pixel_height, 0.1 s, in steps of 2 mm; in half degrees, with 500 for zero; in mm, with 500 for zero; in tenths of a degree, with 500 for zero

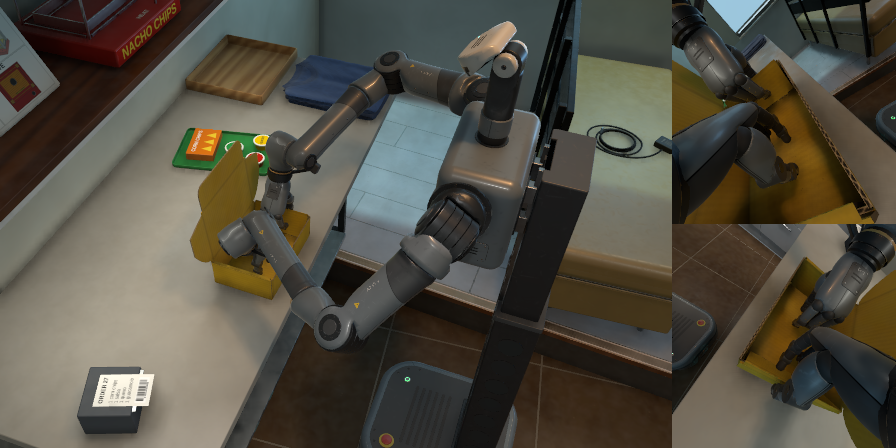R -108 1273 1313, 15 93 32, -42 36 -83, 9, tips 17 27 123, 25 62 123, 6 44 69, -13 41 61. L -160 1306 1178, -1 100 1, -27 1 -96, 19, tips 17 -22 123, 26 -70 125, 6 -44 75, -13 -41 67. Base. Camera 2205, 2 70 71, 100 -2 0

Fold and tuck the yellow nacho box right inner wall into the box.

R283218466499500500491t500521493i499490496m500500499 L262267443500500499501t500500501i500499501m500500500r500500500 B500500500
